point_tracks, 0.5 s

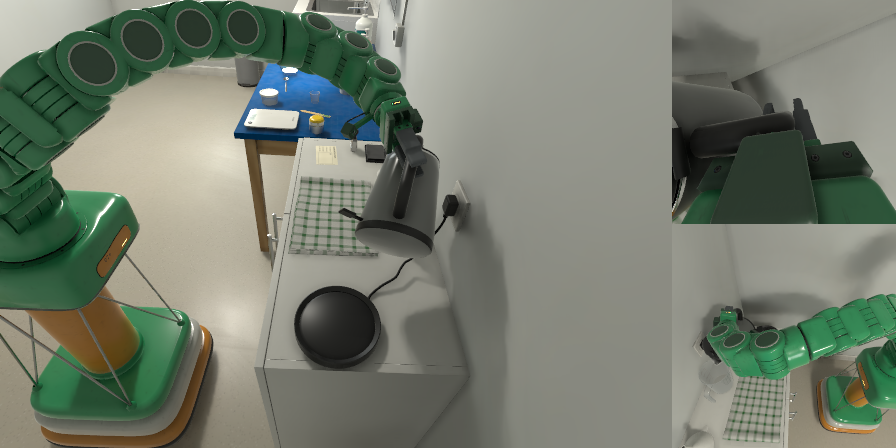R 142 -105 593, 27 85 -45, -8 -44 -89, 27. Camera 641, 5 -73 -68
0: (390.9, 116.7, 0.647)
1: (412.8, 172.1, 0.614)
2: (416.2, 156.1, 0.572)

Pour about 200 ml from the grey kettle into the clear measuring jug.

0: (396.6, 106.4, 0.672)
1: (420.9, 146.3, 0.607)
2: (423.2, 137.2, 0.591)
